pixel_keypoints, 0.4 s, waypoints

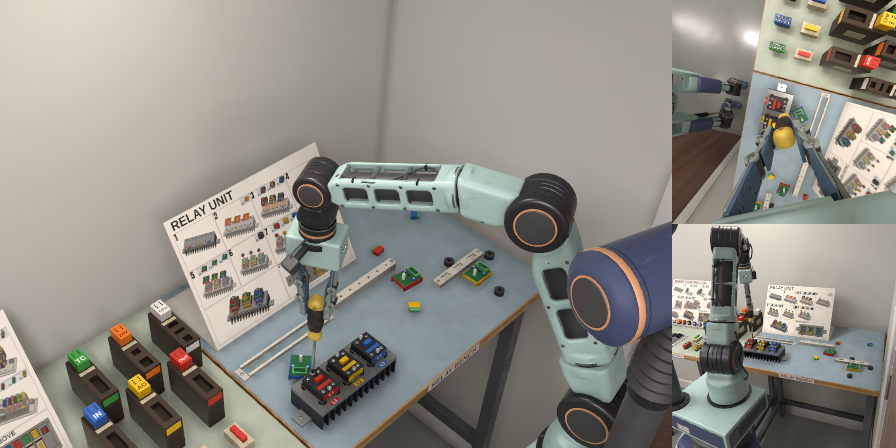R -36 146 1529, -3 75 66, -96 -20 19, 31. Base. Camera 1382, 4 -76 -65

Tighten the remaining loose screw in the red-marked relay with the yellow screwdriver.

R480551500484635493475612505
